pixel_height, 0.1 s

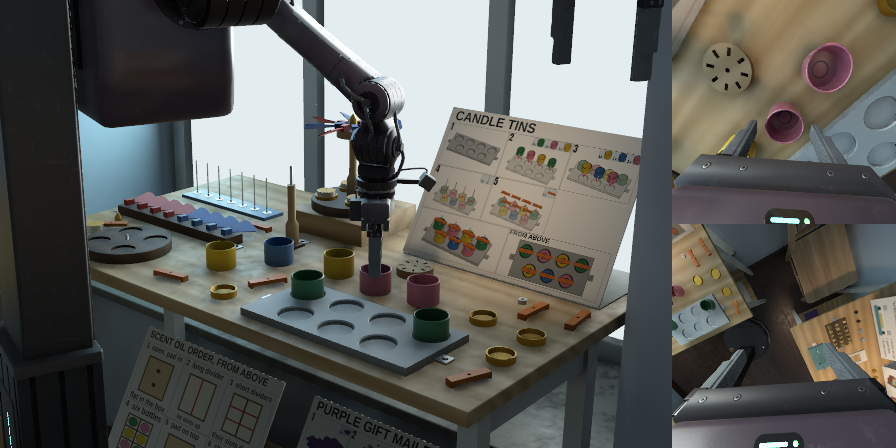R 279 170 1082, 0 100 0, 48 0 -88, 110. L 68 610 1668, 0 100 0, -7 0 -100, 74. Base. Camera 665, 0 31 95, 100 0 0

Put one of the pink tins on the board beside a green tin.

R599060495500500500500 L374271035500500500500 B500500500
